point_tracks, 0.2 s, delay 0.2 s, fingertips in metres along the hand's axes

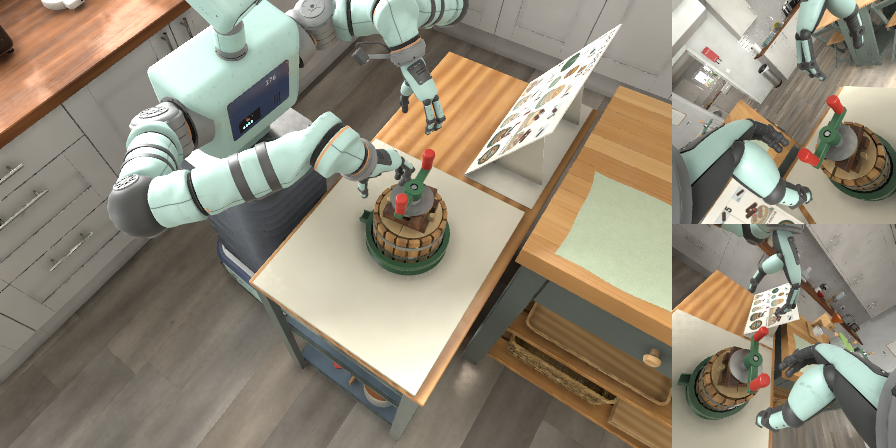R 83 -69 818, 6 51 86, 91 -38 16, 57, tips 13 4 105, 21 74 106, 5 74 105. L 160 -208 898, 6 52 85, -63 -64 43, 58, tips 12 -5 104, 20 -75 105, 6 -75 105. Base. Camera 1016, -6 -51 -86
0: (383.4, 139.9, 0.715)
1: (362.1, 192.6, 0.812)
2: (400.8, 176.5, 0.824)
3 thumb: (0.013, 0.004, 0.105)
4 index: (0.021, 0.074, 0.106)
5 middle: (0.005, 0.074, 0.105)
10: (423.1, 67.6, 0.795)
11: (402.9, 106.5, 0.915)
12: (431.1, 127.9, 0.881)
13 thumb: (0.012, -0.005, 0.104)
14 index: (0.020, -0.075, 0.105)
15 middle: (0.006, -0.075, 0.105)
base: (0.000, 0.000, 0.000)

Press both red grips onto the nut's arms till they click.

0: (368.5, 141.2, 0.699)
1: (347.4, 194.9, 0.796)
2: (388.6, 178.0, 0.809)
3 thumb: (0.013, 0.003, 0.104)
4 index: (0.020, 0.076, 0.106)
5 middle: (0.005, 0.076, 0.105)
10: (413.8, 54.4, 0.792)
11: (394.2, 94.6, 0.912)
12: (422.7, 116.3, 0.878)
13 thumb: (0.013, -0.004, 0.104)
15 middle: (0.006, -0.076, 0.105)
